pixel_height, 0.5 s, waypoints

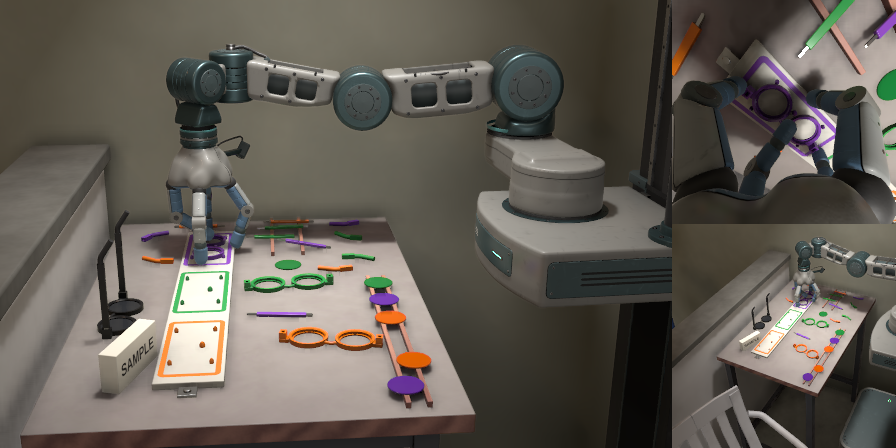R -220 468 1370, 0 100 0, 8 0 -100, 131, tips 0 -74 157, 52 0 158, 0 76 157, 8 0 142. Base. Camera 494, 0 31 95, 100 0 0

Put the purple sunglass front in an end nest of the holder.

R203238026500500500518t500487500i501500500m500506500r500500500 B500500500
